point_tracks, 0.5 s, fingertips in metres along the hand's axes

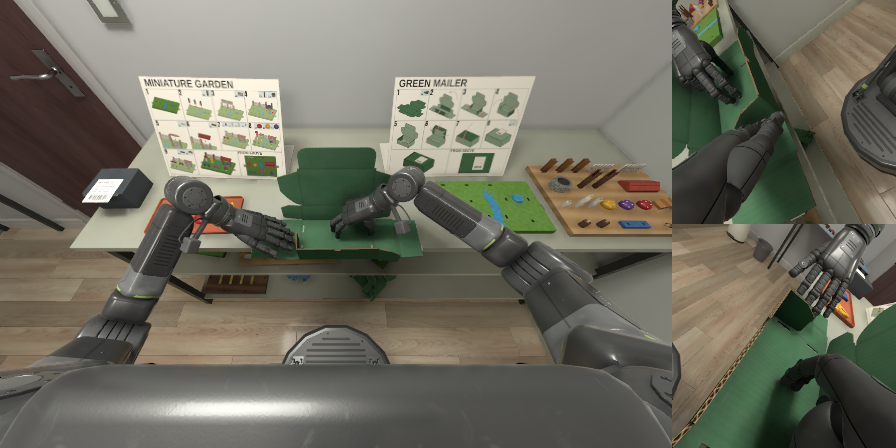R 53 27 659, -1 54 84, -100 0 -1, 82, tips 15 -1 124, 23 94 126, 6 98 125, -10 41 65, -21 39 58. L -222 65 615, -17 55 81, -98 -3 -19, 28, tips 55 -104 74, 27 -141 100, 5 -152 103, -18 -144 98, -40 -123 85. Base. Head 0 55. Camera 1382, 0 -55 -84
0: (356.6, 207.8, 0.558)
1: (370.2, 232.1, 0.660)
2: (335.6, 232.1, 0.659)
3 thumb: (0.015, -0.001, 0.124)
4 index: (0.023, 0.094, 0.126)
5 middle: (0.006, 0.098, 0.125)
6 ring: (-0.010, 0.041, 0.065)
7 little: (-0.021, 0.039, 0.058)
10: (248.0, 222.4, 0.517)
11: (245.1, 246.7, 0.611)
12: (263.4, 246.8, 0.620)
13 thumb: (0.055, -0.104, 0.074)
14 index: (0.027, -0.141, 0.100)
15 middle: (0.005, -0.152, 0.103)
16 ring: (-0.018, -0.144, 0.098)
17 little: (-0.040, -0.123, 0.085)
base: (0.000, 0.000, 0.000)
head: (-0.001, 0.960)

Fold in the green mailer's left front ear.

0: (356.2, 211.5, 0.569)
1: (370.9, 235.0, 0.669)
2: (336.9, 235.4, 0.671)
4 index: (0.023, 0.096, 0.125)
5 middle: (0.006, 0.095, 0.125)
10: (279.9, 219.6, 0.509)
11: (264.8, 242.1, 0.597)
12: (283.4, 244.7, 0.611)
13 thumb: (0.056, -0.104, 0.074)
14 index: (0.027, -0.143, 0.097)
15 middle: (0.004, -0.154, 0.102)
16 ring: (-0.018, -0.145, 0.098)
